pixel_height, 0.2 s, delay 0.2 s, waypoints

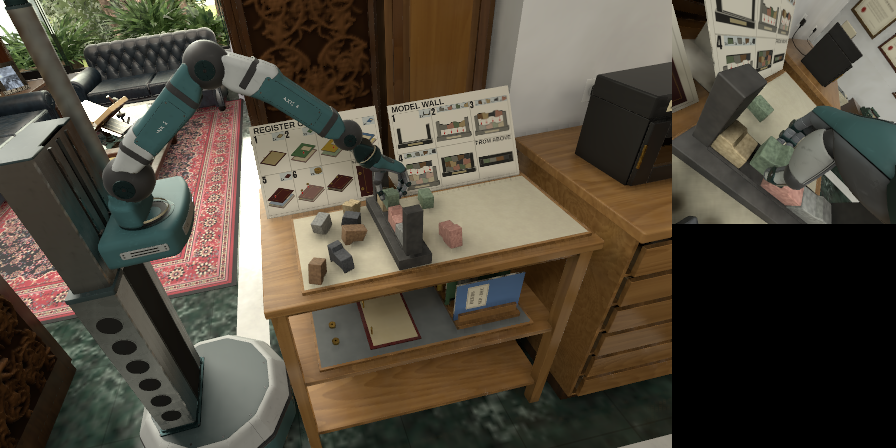R 95 612 958, 1 100 -3, 98 0 21, 31, tips 15 20 125, 24 66 126, 7 66 126. Base. Camera 733, -6 59 81, 99 11 0

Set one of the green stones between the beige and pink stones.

R391201094500500500486t501512498i499495499m499494498
